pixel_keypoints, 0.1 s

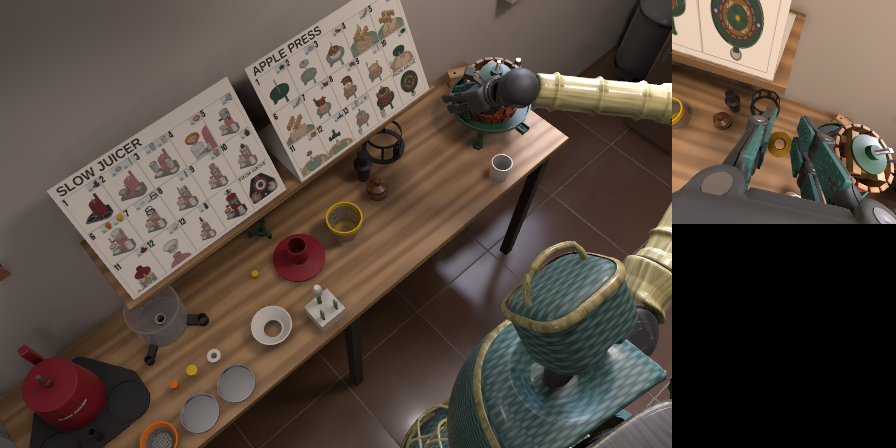R 306 -317 1577, -41 -8 91, 75 -59 29, 29. Base. Camera 2323, -5 -50 -87

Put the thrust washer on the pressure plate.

R665284505629298506638288504 B500500500
